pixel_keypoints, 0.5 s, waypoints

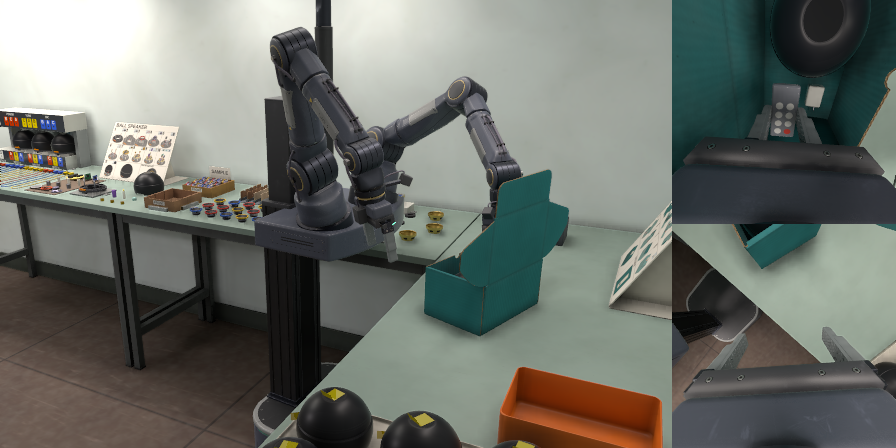R 105 55 1387, 20 91 36, 34 28 -90, 108. L 444 94 1568, 9 97 22, -68 -10 73, 35. Base. Camera 1475, -1 -95 -30

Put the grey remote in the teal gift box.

R535463500 L667528515660590513676596517 B500500500
